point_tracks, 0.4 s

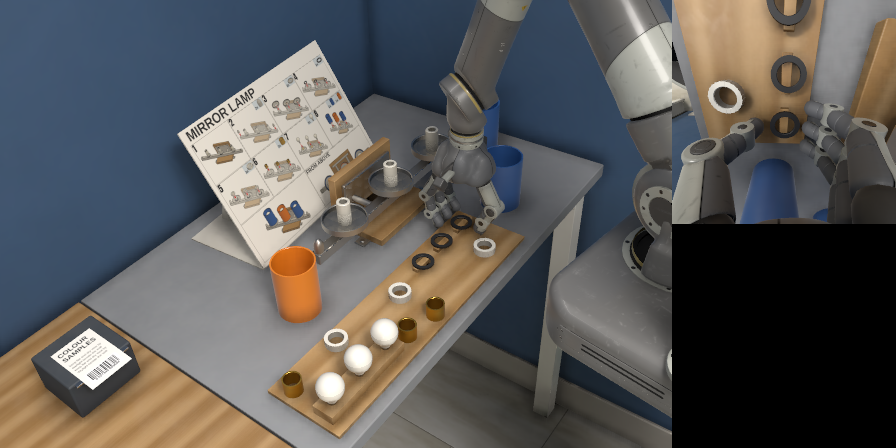R 246 -15 1459, 7 76 64, -77 -37 52, 52, tips 0 -40 176, 30 35 178, 0 35 179, -30 35 178. Base. Camera 948, -9 -78 -62
0: (464.0, 165.2, 1.382)
1: (477.5, 222.2, 1.440)
2: (445.9, 208.8, 1.478)
3: (0.000, -0.040, 0.176)
4: (0.030, 0.035, 0.178)
5: (0.000, 0.035, 0.179)
6: (-0.030, 0.035, 0.178)
base: (0.000, 0.000, 0.000)

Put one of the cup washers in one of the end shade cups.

0: (461.1, 165.3, 1.385)
1: (475.4, 222.2, 1.441)
2: (445.2, 210.0, 1.478)
3: (0.000, -0.036, 0.176)
6: (-0.030, 0.034, 0.178)
